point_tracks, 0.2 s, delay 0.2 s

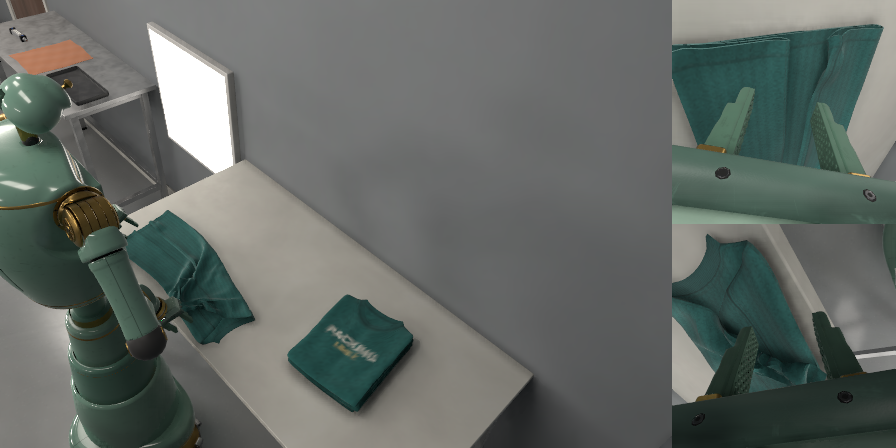R -496 322 1728, 35 48 80, -84 54 4, 49. L -773 23 2008, 38 36 85, 67 -74 1, 50. Base. Camera 1496, 5 -73 -68
0: (157.9, 309.9, 1.631)
1: (189.6, 317.3, 1.726)
2: (172.0, 328.8, 1.729)
10: (104.6, 217.2, 1.906)
11: (134.8, 222.1, 2.009)
12: (122.0, 236.0, 2.007)
base: (0.000, 0.000, 0.000)

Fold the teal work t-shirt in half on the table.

0: (161.6, 326.1, 1.619)
1: (196.4, 323.2, 1.715)
2: (181.8, 339.4, 1.723)
10: (84.4, 229.4, 1.888)
11: (117.6, 228.0, 1.987)
12: (107.2, 244.0, 1.995)
